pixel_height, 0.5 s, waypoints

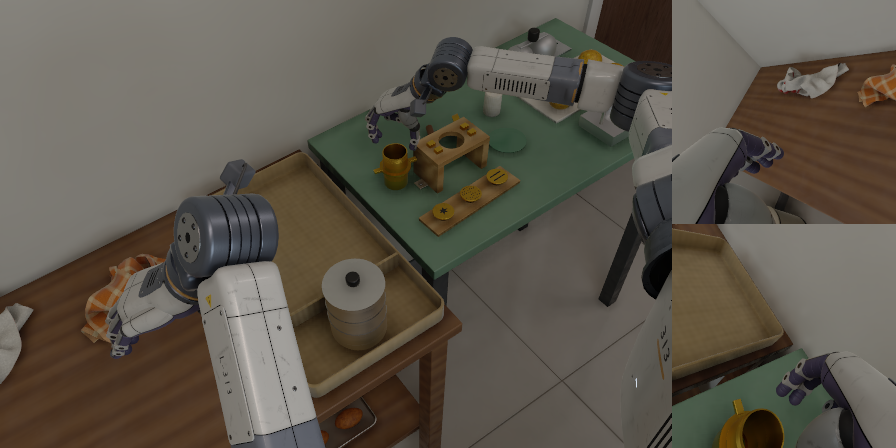R 34 842 952, 0 100 0, -89 0 46, 64, tips 15 8 124, 24 86 125, 6 87 125, -10 40 66, -22 39 60. L -239 595 374, 0 100 0, 99 0 -13, 96, tips 15 12 123, 21 -106 124, 4 -106 125, -13 -107 122, -28 -104 102. Base. Camera 965, -8 75 66, 99 10 0

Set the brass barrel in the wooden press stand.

R393154081501500499501t500500500i500500500m500500500r500500500l500500500 L181329370 B500500500
